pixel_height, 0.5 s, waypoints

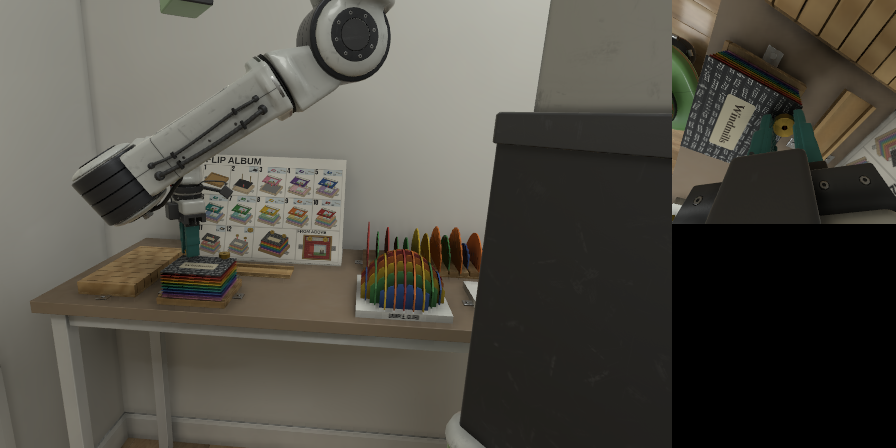R -326 309 909, 0 100 0, -59 0 80, 23. Base. Camera 372, 1 25 97, 100 -4 0

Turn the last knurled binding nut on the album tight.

R190248062500624500492 B500500500
